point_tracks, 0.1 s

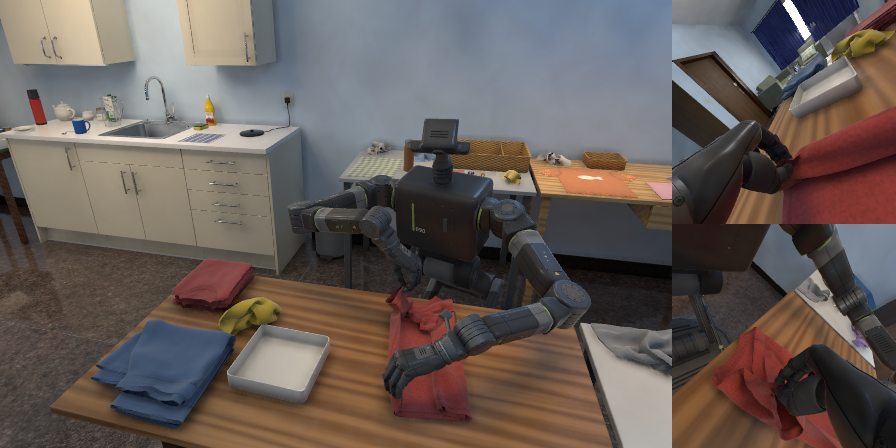R 202 178 1309, -7 90 44, 98 14 -14, 0, tips 16 45 122, 22 58 126, 4 54 124, -12 51 121, -28 53 109. L 139 380 1043, -36 86 35, 93 28 26, 0, tips 15 -42 123, 20 -57 125, 4 -56 125, -13 -51 122, -27 -53 109. Base. Camera 843, -2 -91 -42
0: (409.0, 247.8, 1.256)
1: (400.0, 282.7, 1.310)
2: (406.8, 283.8, 1.307)
3: (0.016, 0.045, 0.122)
4: (0.022, 0.058, 0.126)
5: (0.004, 0.054, 0.124)
6: (-0.012, 0.051, 0.121)
7: (-0.028, 0.053, 0.109)
10: (415.8, 345.7, 1.000)
11: (398.1, 385.6, 1.045)
12: (390.5, 384.1, 1.040)
13: (0.015, -0.042, 0.123)
14: (0.020, -0.057, 0.125)
15: (0.004, -0.056, 0.125)
16: (-0.013, -0.051, 0.122)
17: (-0.027, -0.053, 0.109)
base: (0.000, 0.000, 0.000)

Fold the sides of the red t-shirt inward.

0: (406.6, 247.3, 1.257)
1: (398.1, 282.4, 1.311)
2: (404.9, 283.4, 1.308)
3: (0.017, 0.059, 0.116)
4: (0.020, 0.045, 0.122)
5: (0.004, 0.051, 0.122)
7: (-0.028, 0.052, 0.109)
10: (415.2, 345.5, 1.000)
11: (397.5, 385.4, 1.045)
12: (390.0, 383.8, 1.040)
13: (0.017, -0.057, 0.116)
14: (0.020, -0.046, 0.121)
15: (0.005, -0.050, 0.122)
